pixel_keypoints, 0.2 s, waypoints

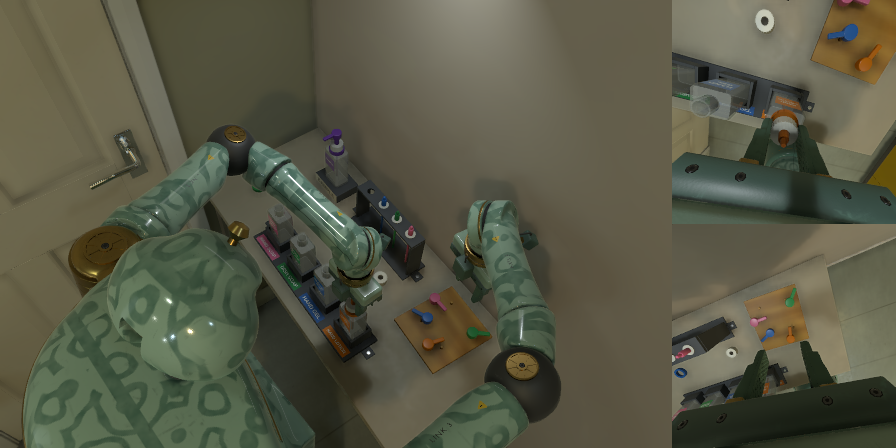R 256 118 1103, 1 57 82, 44 74 -51, 43. L 37 162 1179, 0 57 82, 60 66 -46, 31. Base. Camera 2025, -1 -57 -82

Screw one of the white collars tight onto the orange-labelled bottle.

L518572501519628501514603500 B500500500
